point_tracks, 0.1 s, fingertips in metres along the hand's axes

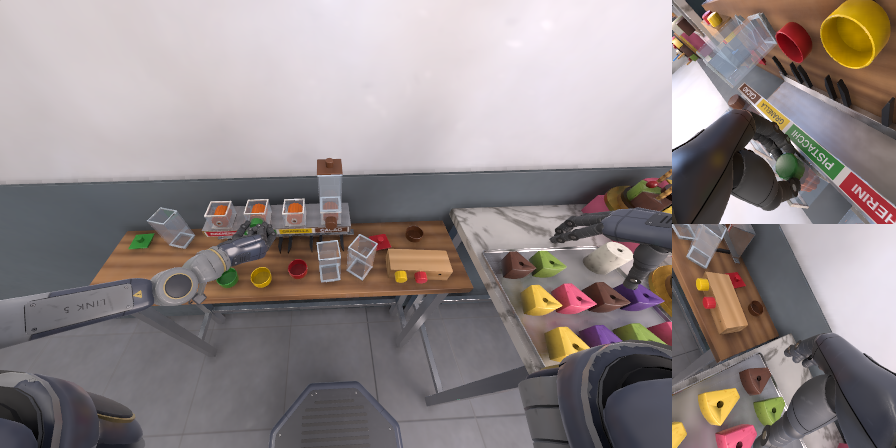R 472 63 427, 15 57 81, -53 -64 55, 96, tips 15 -12 123, 21 106 124, 4 106 125, -13 107 122, -28 104 102. L -211 8 615, -7 -68 73, -94 -20 -28, 25, tips 14 -25 125, 24 -65 126, 6 -65 125, -10 -43 56, -22 -42 51. Base. Camera 1417, 0 -66 -76
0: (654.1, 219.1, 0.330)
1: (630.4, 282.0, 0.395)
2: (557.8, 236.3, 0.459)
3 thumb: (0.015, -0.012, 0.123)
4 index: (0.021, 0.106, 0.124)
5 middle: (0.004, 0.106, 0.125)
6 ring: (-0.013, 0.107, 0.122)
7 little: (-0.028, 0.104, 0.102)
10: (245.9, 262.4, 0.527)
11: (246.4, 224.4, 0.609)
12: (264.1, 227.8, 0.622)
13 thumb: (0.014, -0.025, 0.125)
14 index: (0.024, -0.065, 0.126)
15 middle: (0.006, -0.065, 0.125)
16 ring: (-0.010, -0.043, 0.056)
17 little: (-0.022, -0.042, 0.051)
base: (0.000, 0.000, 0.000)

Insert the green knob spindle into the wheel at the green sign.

0: (654.0, 218.9, 0.331)
1: (630.2, 281.9, 0.395)
2: (557.8, 236.2, 0.459)
10: (245.9, 262.1, 0.529)
11: (245.1, 224.0, 0.609)
12: (265.0, 227.8, 0.624)
13 thumb: (0.014, -0.022, 0.125)
14 index: (0.023, -0.069, 0.126)
15 middle: (0.006, -0.069, 0.125)
16 ring: (-0.011, -0.043, 0.056)
17 little: (-0.021, -0.041, 0.051)
